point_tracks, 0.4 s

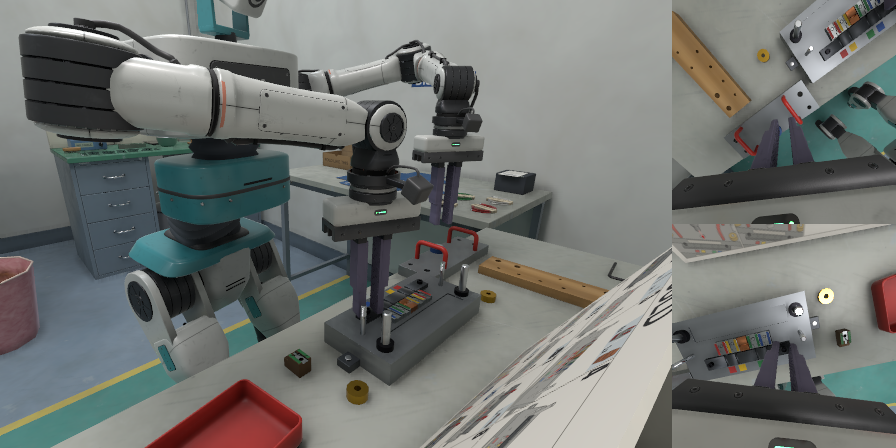R 48 121 537, -1 95 32, -92 12 -36, 18. L 217 -13 744, 0 95 32, -96 8 -26, 18. Base. Camera 344, 1 -95 -32
0: (370.2, 228.3, 0.498)
1: (378.1, 301.5, 0.544)
2: (355.5, 306.5, 0.530)
10: (446.1, 158.5, 0.706)
11: (432.0, 217.5, 0.739)
12: (448.0, 216.0, 0.749)
base: (0.000, 0.000, 0.000)

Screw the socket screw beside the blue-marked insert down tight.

0: (370.3, 228.4, 0.498)
1: (369.4, 297.7, 0.554)
2: (364.3, 310.7, 0.520)
10: (446.1, 158.6, 0.706)
11: (432.0, 217.6, 0.739)
12: (448.1, 216.2, 0.749)
